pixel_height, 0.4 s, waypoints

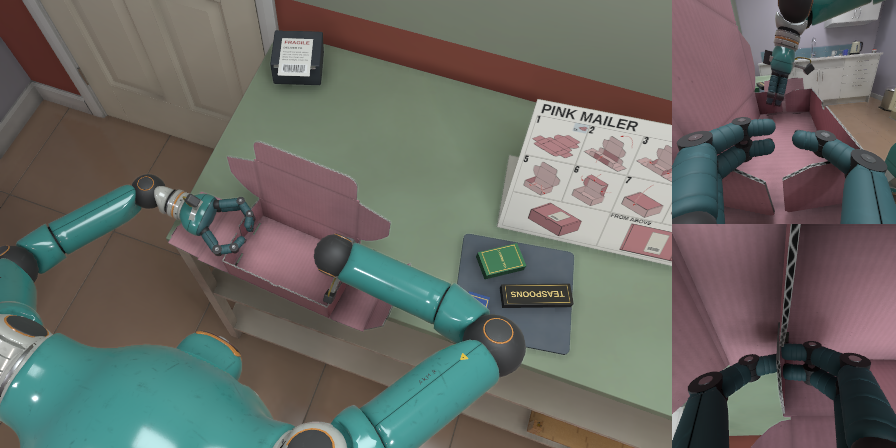R 5 1194 488, 12 95 30, -93 1 36, 0, tips 0 -11 129, 12 4 130, -12 4 130. L -203 1147 541, 91 9 -40, -41 13 -90, 16, tips 0 17 129, 12 -16 130, -12 -16 131. Base. Camera 1232, -2 90 44, 100 2 0

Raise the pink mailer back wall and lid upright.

R350267032498500500500t500508496i500488490m500495499 L250236070501500500499t500500499i500500500m500500500 B500500500
